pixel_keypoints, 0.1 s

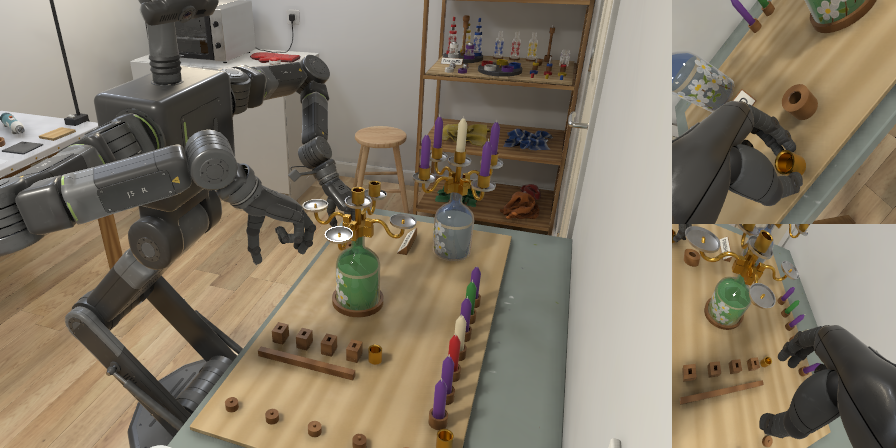R -98 45 1002, 1 88 47, 87 -24 43, 64, tips 15 7 125, 24 86 126, 6 86 126, -10 41 66, -21 39 60. L 17 17 1580, 2 88 48, -75 -30 58, 24, tips 16 -25 125, 24 -63 126, 6 -66 125, -10 -41 66, -22 -39 59. Base. Camera 1571, -2 -88 -48

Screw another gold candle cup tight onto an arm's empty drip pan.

R438443500419548499465527501t500500500i500500500m500500500r500500500l500500500 L504448500501506497509510504t499498500i500505500m500505500r500500500l500500500 B500500500
